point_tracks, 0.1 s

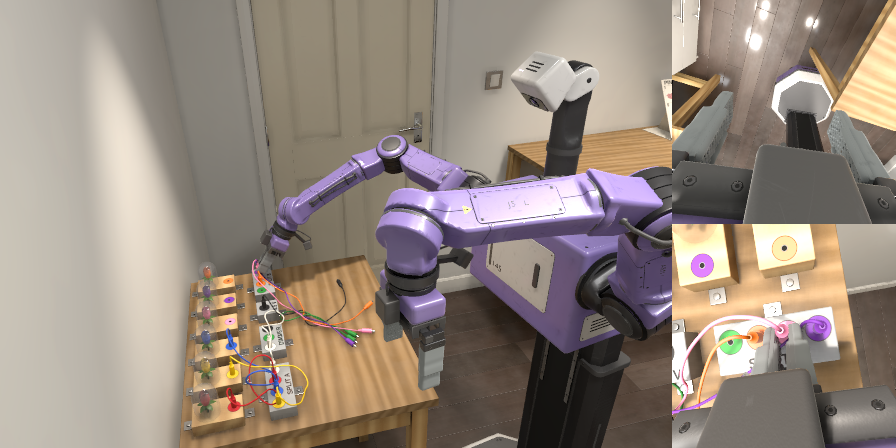R -224 131 1509, -50 82 29, -22 -45 87, 10. L 105 185 705, 5 88 47, -36 -42 83, 94. Base. Camera 882, -6 -88 -47
0: (279.5, 234.2, 1.474)
1: (261.6, 268.8, 1.496)
2: (260.8, 263.6, 1.522)
10: (410.4, 283.6, 0.648)
11: (390.7, 329.1, 0.752)
12: (429.9, 380.7, 0.658)
base: (0.000, 0.000, 0.000)

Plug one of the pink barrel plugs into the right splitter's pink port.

0: (278.0, 228.7, 1.465)
1: (259.9, 262.7, 1.492)
2: (259.3, 259.3, 1.509)
10: (410.7, 283.3, 0.648)
11: (390.9, 328.8, 0.752)
12: (430.1, 380.4, 0.658)
